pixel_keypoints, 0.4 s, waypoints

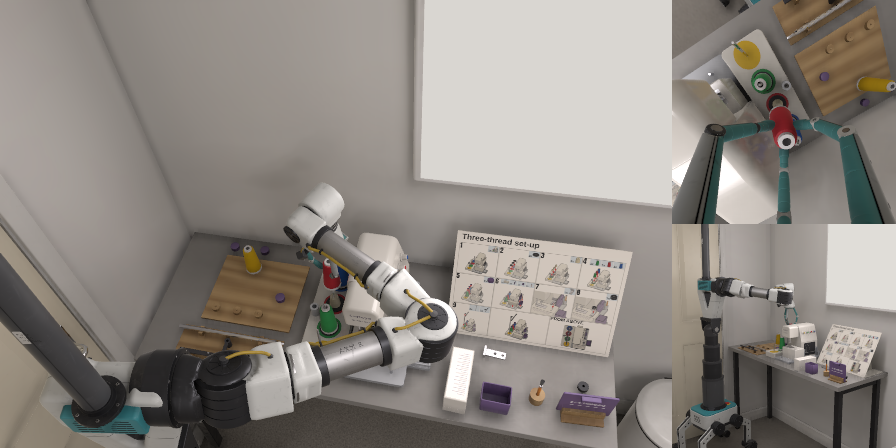R -16 113 1598, 5 54 84, -29 -80 53, 29, tips 0 -22 199, 18 11 199, -17 10 198. Base. Camera 2281, -9 -63 -77

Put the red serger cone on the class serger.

R493557540498596541494580535t500510498i486490495m512494496 B500501500
